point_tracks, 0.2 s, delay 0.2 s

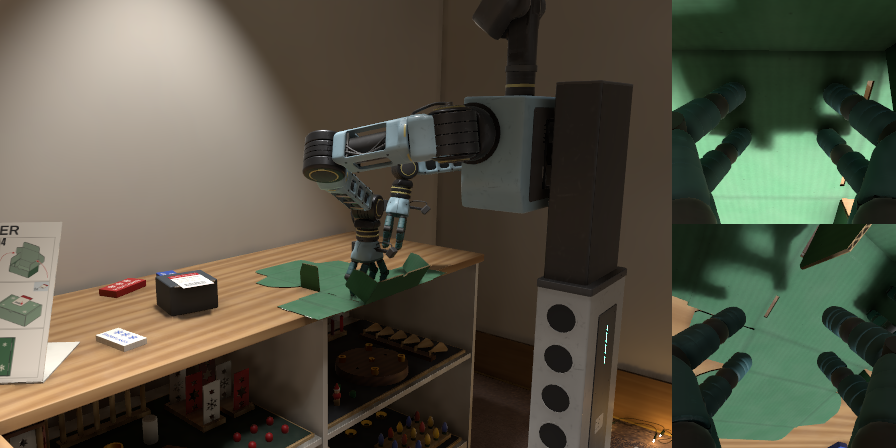R 163 57 1711, -16 99 1, -16 -2 -99, 50, tips 19 -33 131, 19 33 131, -19 33 131, -19 -33 131. L 81 172 1559, 0 98 19, -67 14 -73, 51, tips 19 34 131, 19 -33 131, -19 -33 131, -19 33 131. Base. Camera 1230, 0 -98 -18
0: (398.2, 201.9, 1.710)
1: (392.3, 242.7, 1.745)
2: (390.6, 243.1, 1.676)
3: (0.019, -0.033, 0.131)
4: (0.019, 0.033, 0.131)
5: (-0.019, 0.033, 0.131)
6: (-0.019, -0.033, 0.131)
10: (366.4, 243.9, 1.537)
11: (357.3, 291.4, 1.533)
12: (374.4, 285.5, 1.585)
13: (0.019, 0.034, 0.131)
14: (0.019, -0.033, 0.131)
15: (-0.019, -0.033, 0.131)
16: (-0.019, 0.033, 0.131)
base: (0.000, 0.000, 0.000)

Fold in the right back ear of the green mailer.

0: (400.5, 207.5, 1.806)
1: (388.1, 246.5, 1.813)
2: (380.2, 238.4, 1.754)
10: (366.4, 246.0, 1.538)
11: (357.7, 293.4, 1.534)
12: (374.0, 287.9, 1.584)
13: (0.019, 0.033, 0.131)
14: (0.019, -0.032, 0.132)
15: (-0.019, -0.036, 0.132)
16: (-0.019, 0.032, 0.132)
